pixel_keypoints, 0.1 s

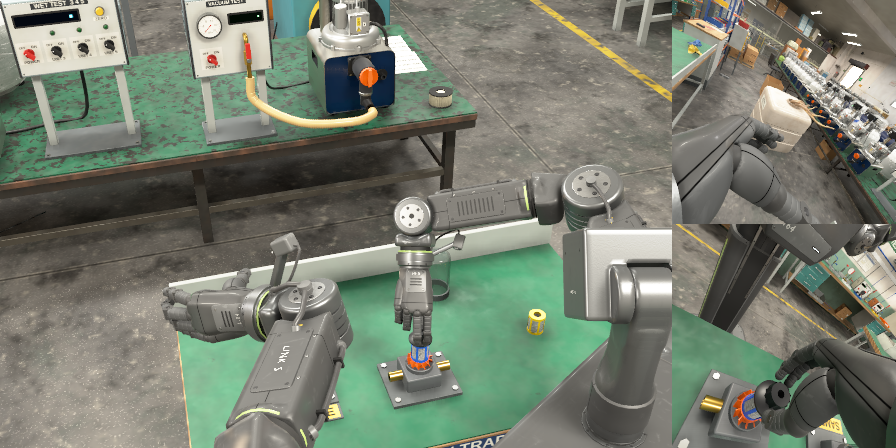R 149 187 1351, 4 82 57, -8 57 -82, 34, tips 13 16 104, 20 63 106, 5 63 105, -9 34 56, -18 33 50. L -161 77 967, -26 -23 94, 94 -27 20, 81, tips 13 10 103, 18 -89 104, 3 -89 105, -11 -90 102, -24 -88 86. Base. Camera 1058, -3 -82 -57

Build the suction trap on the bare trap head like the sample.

R585577500583644497583670503t500505500i500493499m500495500r500500500l500500500 L383638500 B500500500
